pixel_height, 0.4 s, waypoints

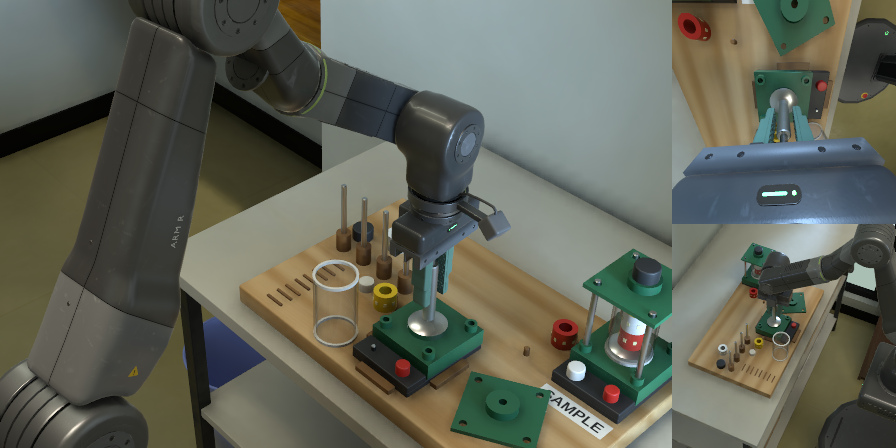R 117 819 975, 0 100 0, -68 -1 -73, 24. Base. Camera 946, 0 59 80, 100 0 0

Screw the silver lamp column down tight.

R429288127500393500500 B499500500
